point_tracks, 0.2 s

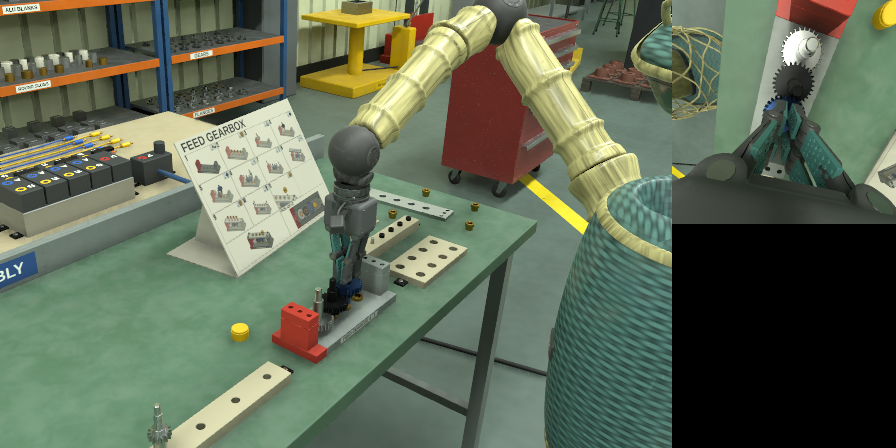R 20 84 1215, -4 90 44, -81 -29 51, 5. Base. Camera 1527, 4 -90 -44
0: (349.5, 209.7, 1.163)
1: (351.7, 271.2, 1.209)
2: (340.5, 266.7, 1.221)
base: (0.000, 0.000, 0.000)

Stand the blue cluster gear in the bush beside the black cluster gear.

0: (349.2, 210.2, 1.163)
1: (350.4, 271.2, 1.211)
2: (341.6, 267.6, 1.221)
